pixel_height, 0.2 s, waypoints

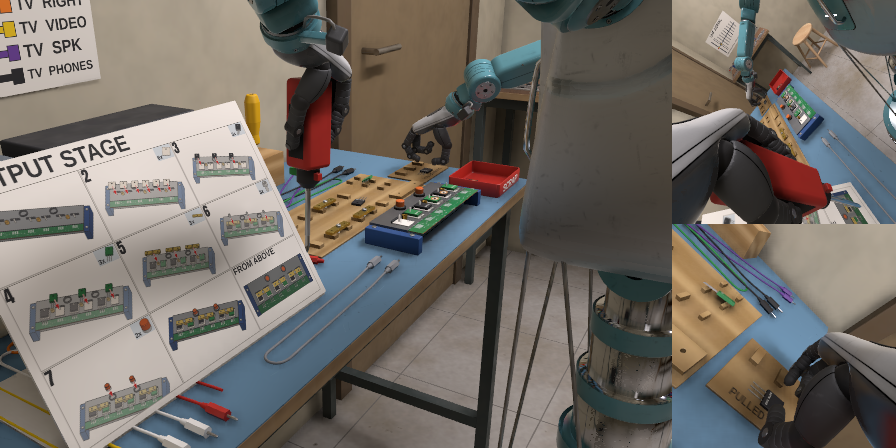R 195 432 1421, -2 100 2, -85 -3 53, 15, tips 17 26 107, 17 68 108, 7 43 73. L -25 206 800, -15 99 9, -51 0 -86, 35, tips 2 -13 123, 22 -61 125, 3 -66 126. Base. Camera 453, 0 37 93, 100 1 0

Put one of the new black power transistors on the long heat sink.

R425164020500500500499t500501500i500499500m500500501 L317134249500500500485t505474496i499512495m500509497 B500500500
